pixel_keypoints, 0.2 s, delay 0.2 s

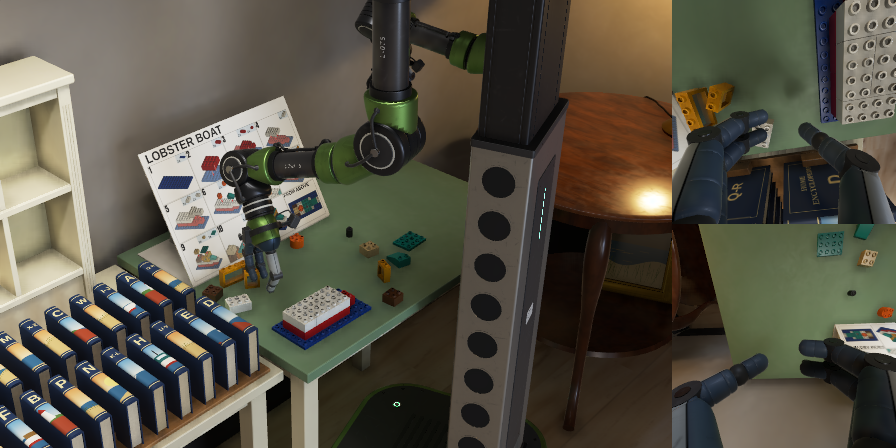R 131 -281 2360, 0 86 52, -64 39 -66, 30, tips 0 -24 130, 12 23 131, -12 23 131. L -144 113 2052, 0 85 52, 51 45 -73, 33, tips 0 25 144, 12 -26 146, -12 -26 145. Base. Camera 1967, 1 -86 -51

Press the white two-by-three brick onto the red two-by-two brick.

R557246500563312501548325499t500500500i500500500m500500500 L397518508405605506395581510t500505501i500497501m500497501 B500500500
